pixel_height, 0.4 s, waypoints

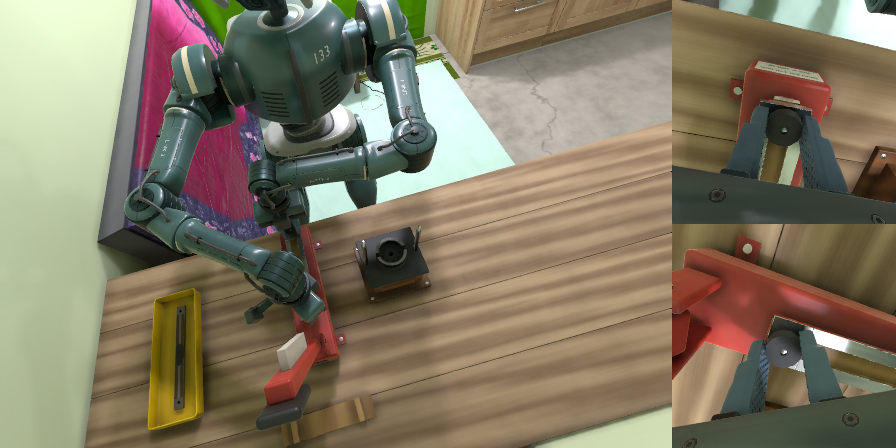R -158 705 207, -1 100 -1, -73 0 69, 27. L -210 707 415, 0 100 0, 98 0 22, 27. Base. Camera 803, -11 85 51, 99 13 0

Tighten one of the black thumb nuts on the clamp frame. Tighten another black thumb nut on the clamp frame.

R306309097499601499495 L290229096500601500495 B500500500
